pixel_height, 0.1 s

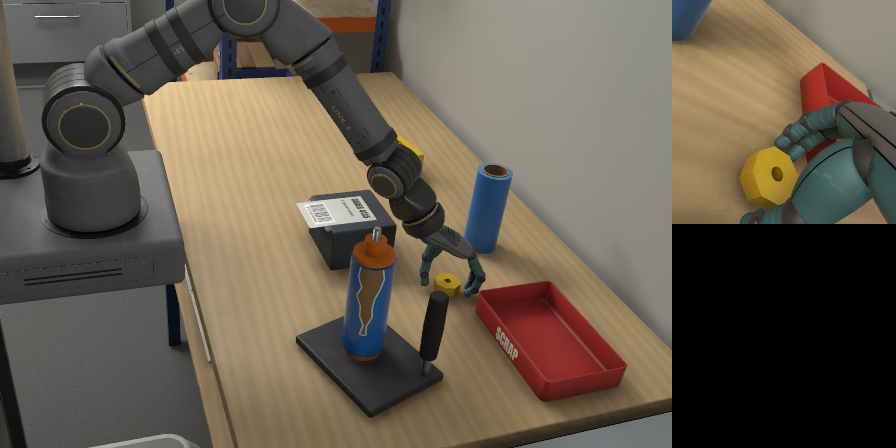R 231 689 927, 0 100 0, 98 0 -19, 55, tips 12 5 105, 21 74 105, 5 73 105. Base. Camera 707, 4 54 84, 100 -8 0

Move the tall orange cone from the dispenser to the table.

R448271042500502499501t500500500i500500500m500500500 B500500500
